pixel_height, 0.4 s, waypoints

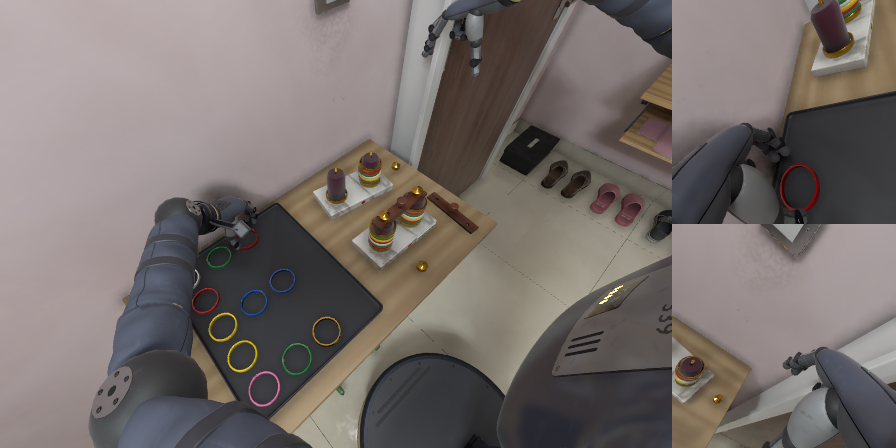R 226 322 630, 0 100 0, -65 0 76, 96, tips 15 -12 123, 24 105 124, 6 106 125, -10 40 66, -22 39 60. L -243 606 407, 0 100 2, -25 1 -97, 64, tips 15 -7 124, 24 -86 125, 6 -87 125, -10 -40 66, -21 -39 60. Base. Camera 645, -3 82 57, 100 3 0

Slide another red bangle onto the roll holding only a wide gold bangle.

R450059323500500500500t500500500i500500500m499500500r500500500l501500500 L246236018500500500499t500500500i500500500m500500500r500500500l500500500
